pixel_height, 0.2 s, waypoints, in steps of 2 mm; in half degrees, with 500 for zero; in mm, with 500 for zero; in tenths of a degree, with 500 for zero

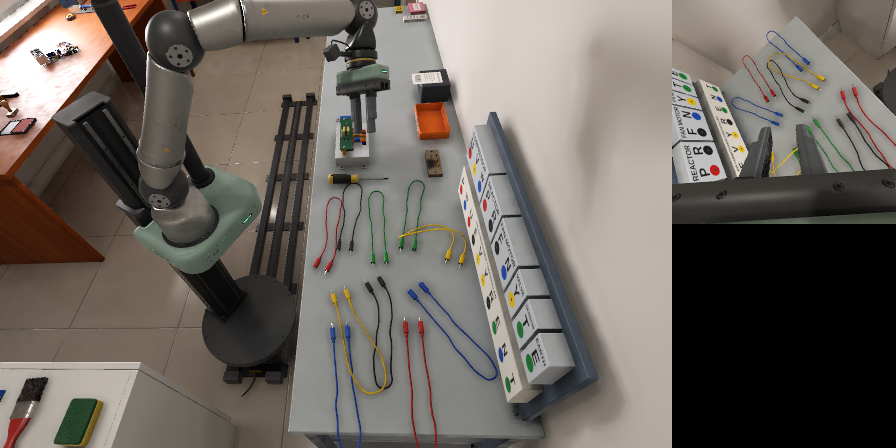R 11 508 659, -1 77 -64, -80 37 47, 25. Base. Camera 1710, -8 79 61, 99 10 0

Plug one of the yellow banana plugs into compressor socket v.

R370133590493478506500 B500500500
